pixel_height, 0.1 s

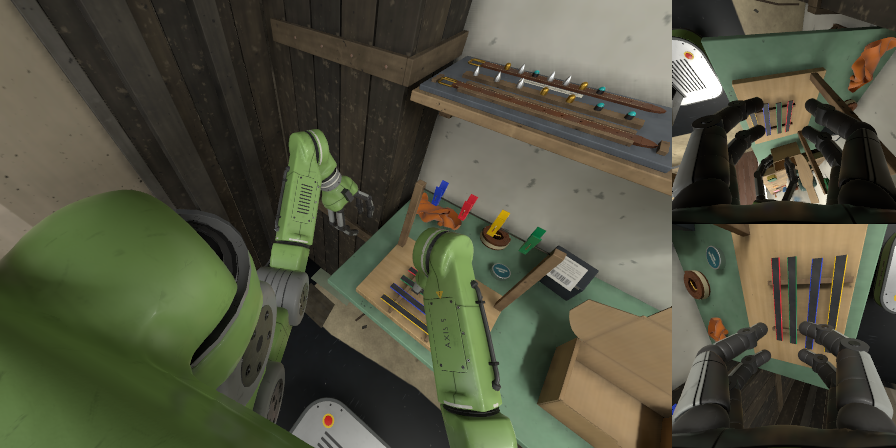R 241 590 310, 28 91 29, -63 41 -66, 34, tips 18 -25 146, 18 25 147, -18 25 147, -18 -25 147. L 58 562 480, 47 88 -5, 64 -31 70, 45, tips 18 31 147, 18 -31 147, -18 -31 147, -18 31 147. Base. Camera 781, 0 77 64, 100 0 0

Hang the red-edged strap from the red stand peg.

R437281192501500501501t500500500i500500500m500500500r500500500 L359220222501500501501t500500500i500500499m500500499r500500499 B499499499
